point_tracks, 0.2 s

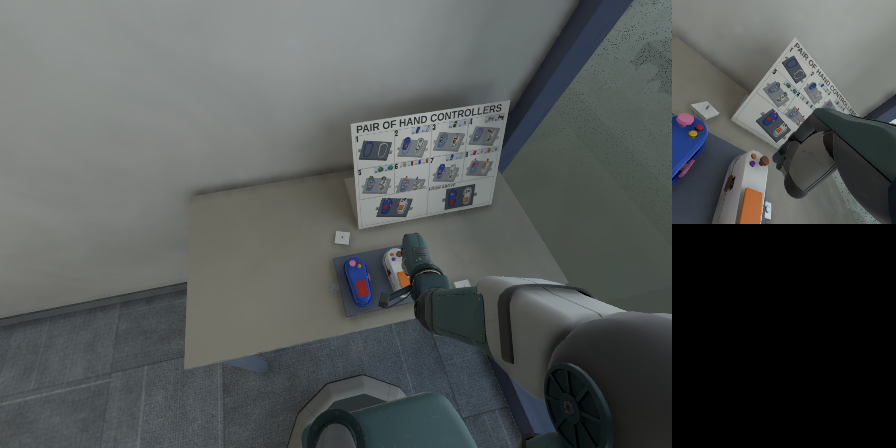R 169 73 725, 2 19 98, 5 -98 18, 0, tips 21 44 80, 17 46 124, 6 44 74. Base. Head 77 60. Camera 763, 0 -50 -87
0: (415.7, 247.8, 0.607)
1: (403.7, 256.9, 0.723)
2: (403.7, 248.8, 0.727)
3: (0.021, 0.044, 0.080)
4: (0.017, 0.046, 0.124)
5: (0.006, 0.044, 0.074)
base: (0.000, 0.000, 0.000)
head: (1.349, 1.051)

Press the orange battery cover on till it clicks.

0: (419.3, 265.2, 0.592)
1: (406.4, 271.6, 0.708)
2: (406.5, 263.3, 0.711)
4: (0.018, 0.048, 0.125)
